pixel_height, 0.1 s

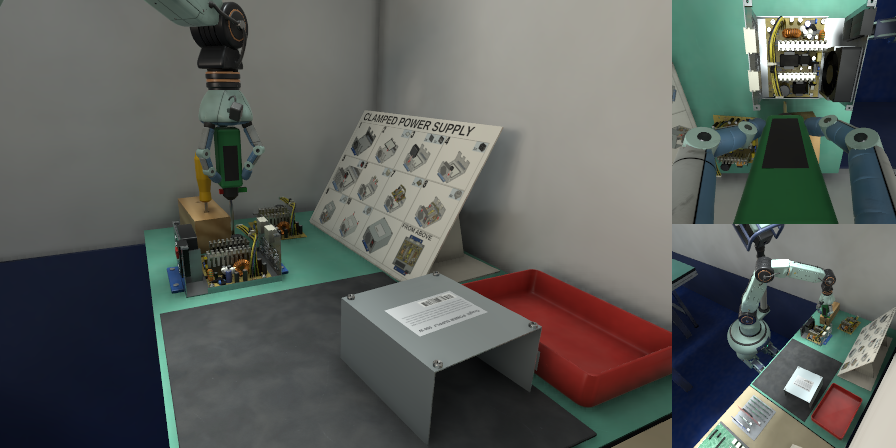R -197 168 806, 1 100 -2, -100 1 9, 40, tips 0 -28 145, 26 16 146, -22 13 145. Base. Camera 330, 0 31 95, 100 -1 0

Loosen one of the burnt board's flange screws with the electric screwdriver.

R209172165500500500485t500529486i464477477m533480478 B500500500
